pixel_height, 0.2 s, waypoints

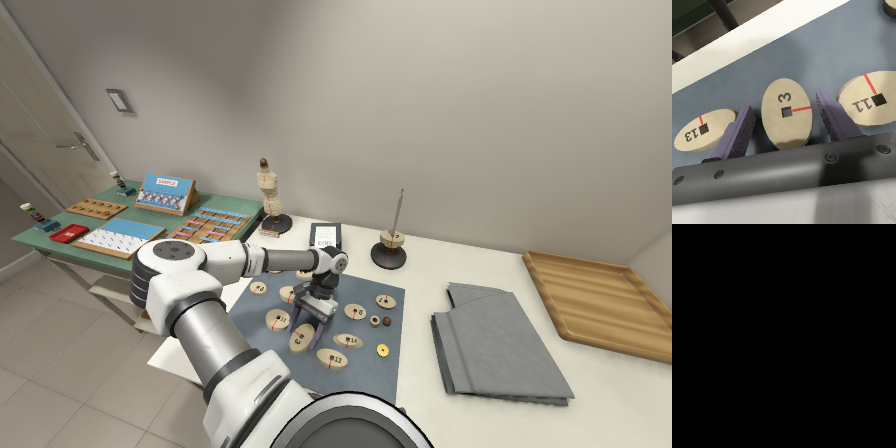R -92 626 270, -38 71 -60, -84 0 54, 70. Base. Head 9 40. Camera 652, 0 65 76, 100 0 0

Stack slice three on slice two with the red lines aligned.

R301335023500500500460 B500500500
